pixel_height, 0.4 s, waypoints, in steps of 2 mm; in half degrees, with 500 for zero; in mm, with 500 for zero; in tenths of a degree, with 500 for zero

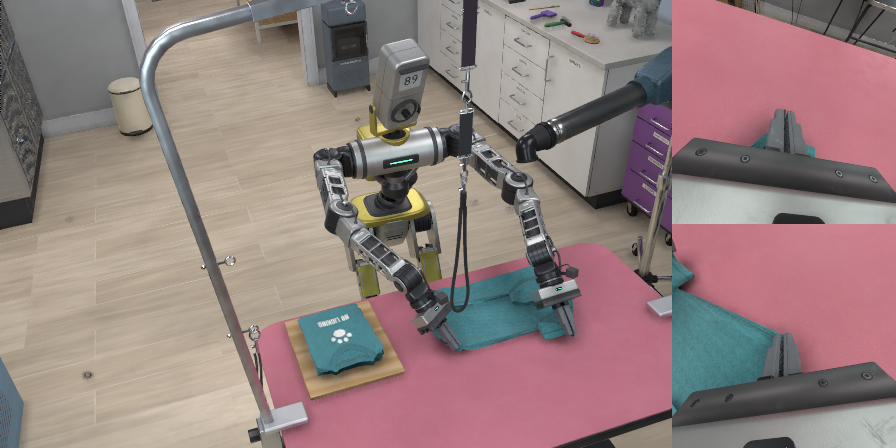R 209 1262 1241, 53 73 -43, -60 -3 -80, 2. L 507 1250 1256, 25 64 -73, -94 0 -33, 4. Base. Camera 2189, -4 57 82, 100 8 0

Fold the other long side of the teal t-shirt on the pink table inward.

R451333476496492512498 L565310495500500501497 B500500500
